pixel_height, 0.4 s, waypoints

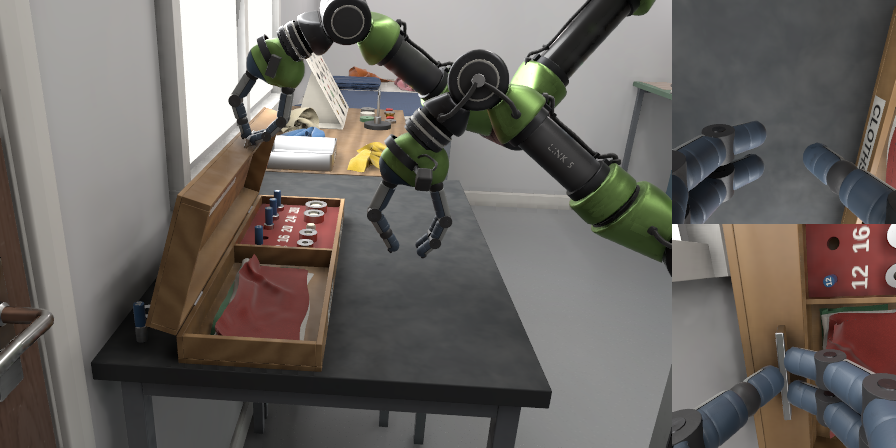R -129 216 949, -35 94 2, 94 35 -5, 0, tips 0 -9 145, 12 8 146, -12 8 146. L 110 322 759, 0 100 0, -100 0 6, 23, tips 0 21 145, 12 -19 147, -12 -19 147. Base. Camera 464, 1 36 93, 100 -3 0

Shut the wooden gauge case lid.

R273138238500500515500t500514493i500490495m500489495 L407241142500500500501t500500500i500500500m500500500 B500500500
